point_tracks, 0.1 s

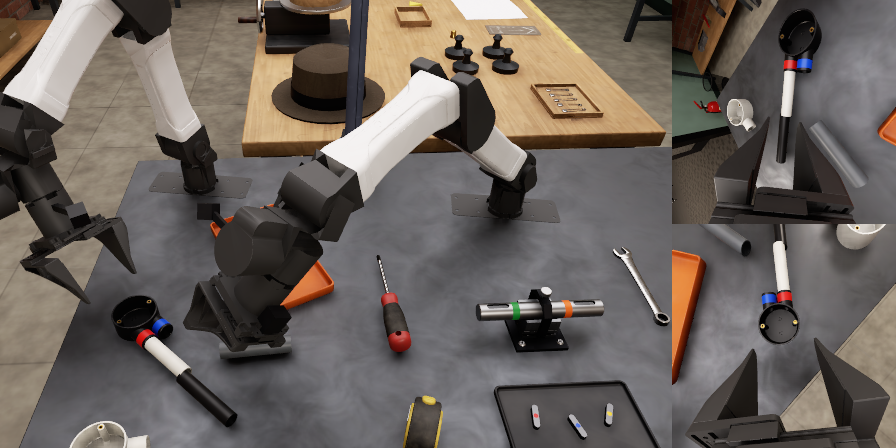R -331 83 782, 37 87 32, -60 49 -64, 75. L -176 126 706, -60 72 35, 60 11 79, 36. Camera 636, 0 -77 -64
0: (63.3, 207.7, 0.743)
1: (134.5, 263.0, 0.812)
2: (77.8, 299.3, 0.751)
10: (250.2, 255.0, 0.664)
11: (217.2, 318.0, 0.729)
12: (183.2, 319.6, 0.684)

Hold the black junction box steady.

0: (63.4, 207.6, 0.743)
1: (134.6, 262.9, 0.812)
2: (77.8, 299.3, 0.751)
10: (239.1, 267.0, 0.675)
11: (205.6, 326.2, 0.740)
12: (173.2, 330.9, 0.693)
